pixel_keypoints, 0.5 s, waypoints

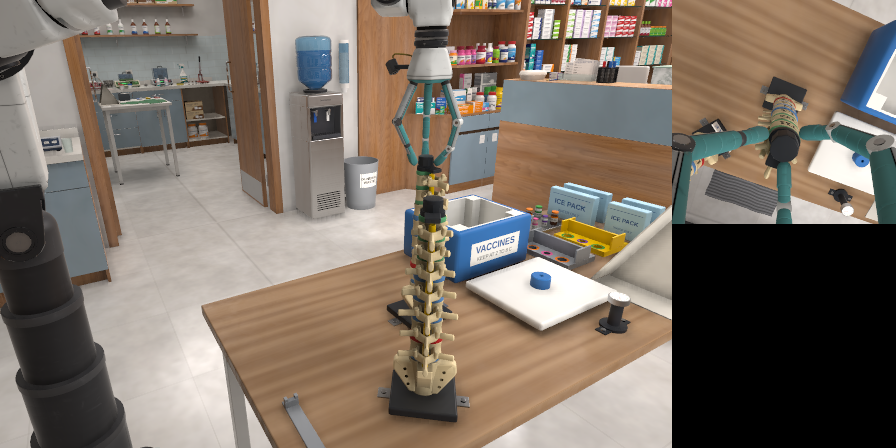R 176 -129 896, 3 93 36, 93 -15 32, 37, tips 0 -25 199, 22 12 200, -21 13 199. Base. Camera 566, -3 -93 -36

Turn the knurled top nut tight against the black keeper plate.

R591306500592406477583395522t500499500i500500500m500500500 B500500500
